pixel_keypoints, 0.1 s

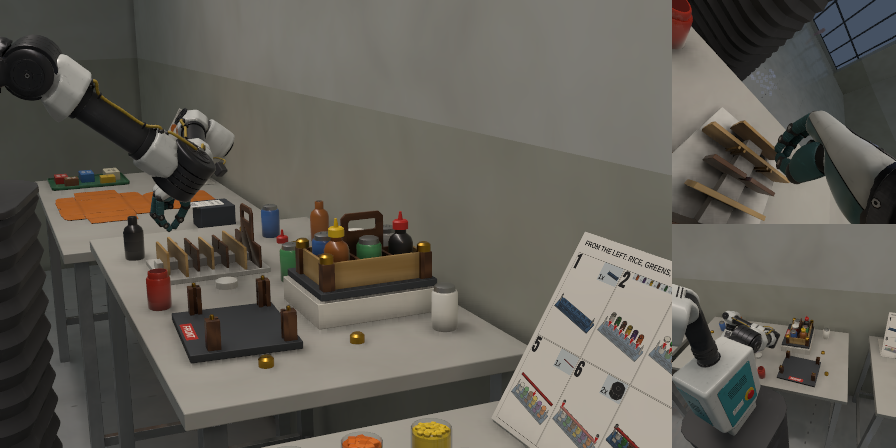R -378 3 2112, -8 89 45, -92 11 -38, 0, tips 16 42 121, 23 55 123, 6 56 123, -10 40 64, -21 39 58. Base. Camera 1431, -2 -97 -23

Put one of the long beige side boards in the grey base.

R340434495344504495336506495t499491503i501506502m500505502r500500502l500500502 B500500500
